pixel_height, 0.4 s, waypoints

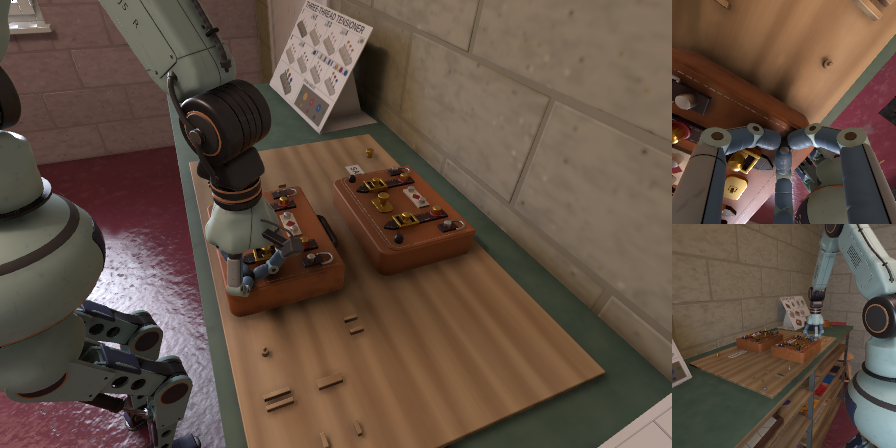R -115 437 406, 0 100 0, -92 0 -40, 10, tips 0 -13 131, 11 7 131, -11 6 131. Base. Camera 503, 2 63 78, 100 -3 0

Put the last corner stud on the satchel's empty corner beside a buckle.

R250279064500500500511t500494500i504502500m496502500 B500500500
